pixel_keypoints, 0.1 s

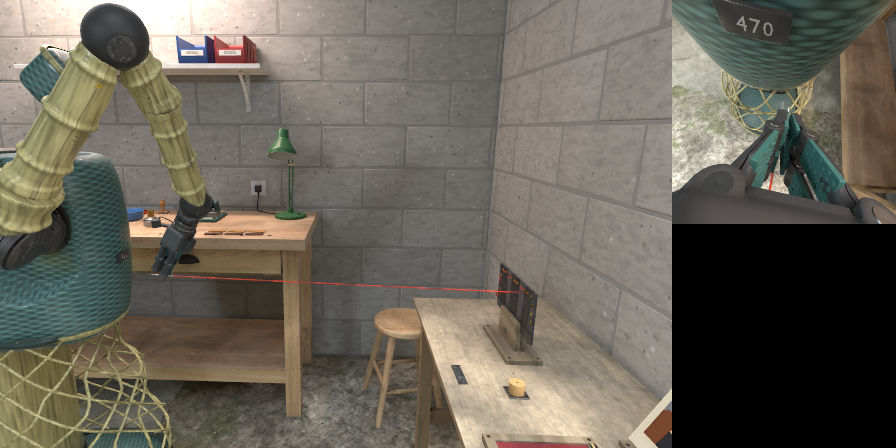R -510 131 1245, -52 81 28, 19 -21 96, 3. Base. Camera 1326, 0 -98 -22

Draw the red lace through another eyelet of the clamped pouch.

R341516500323566504326564497 B500500500
